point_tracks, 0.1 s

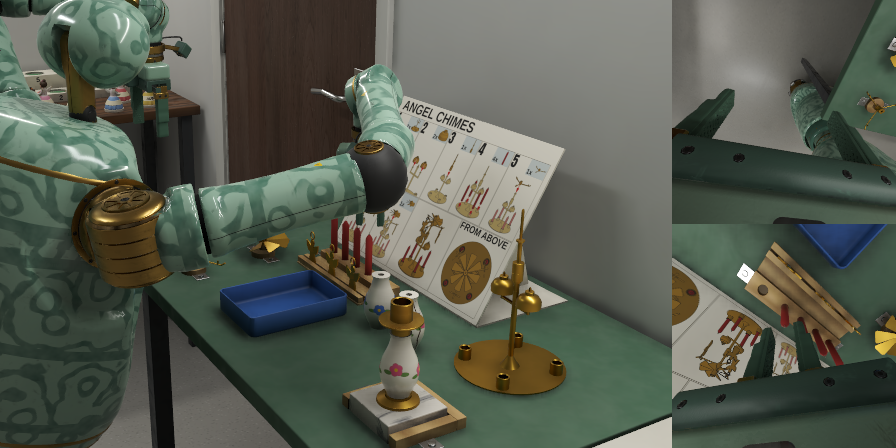R 57 -11 1525, -1 94 34, -99 -6 11, 23. L -355 -192 1757, -1 94 35, 54 30 -79, 110. Base. Camera 636, 1 -94 -35
0: (371.3, 146.4, 1.484)
1: (382.3, 217.2, 1.523)
2: (356.2, 215.8, 1.527)
10: (145.6, 59.8, 1.715)
11: (162.5, 130.1, 1.706)
12: (136.6, 115.6, 1.808)
base: (0.000, 0.000, 0.000)

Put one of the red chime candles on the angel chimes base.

0: (370.6, 148.4, 1.486)
1: (381.7, 218.8, 1.526)
2: (355.7, 217.5, 1.530)
10: (145.5, 59.8, 1.715)
11: (162.5, 130.1, 1.706)
12: (136.6, 115.6, 1.808)
